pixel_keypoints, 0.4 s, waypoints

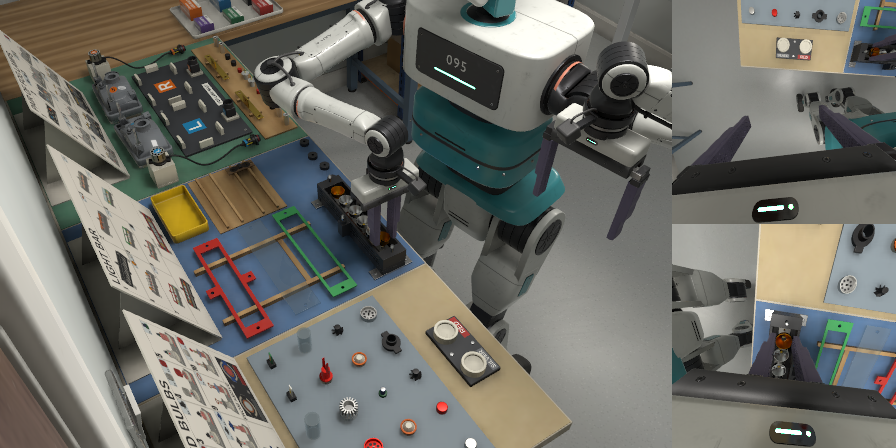R 98 22 1385, 3 69 72, -86 38 -34, 30. L 390 -26 1081, 2 70 72, -68 -52 52, 128. Base. Camera 1908, -2 -70 -72

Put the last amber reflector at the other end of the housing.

R547456505555513504537525506 L756390500 B500500500
